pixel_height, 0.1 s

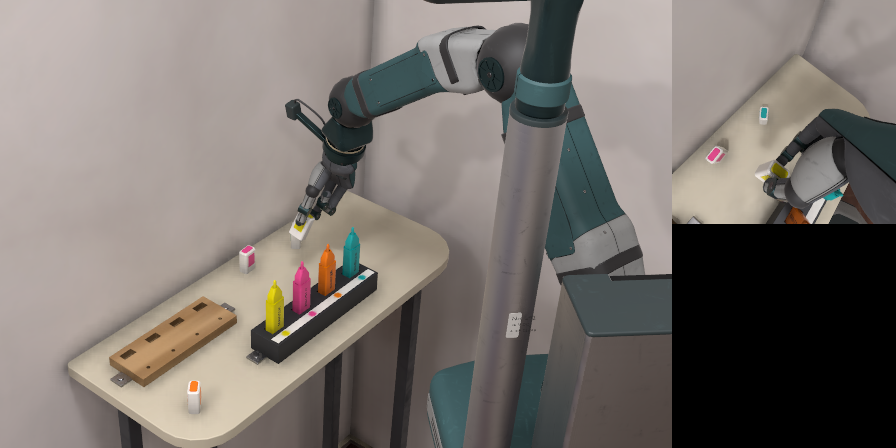R -14 963 1440, -50 81 -31, 43 54 72, 7, tips 15 30 124, 16 59 125, 7 44 69. Base. Camera 1083, 2 56 83, 100 -3 0

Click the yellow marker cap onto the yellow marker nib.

R299224132509462497493t500503499i500497499m500500500 B500500500
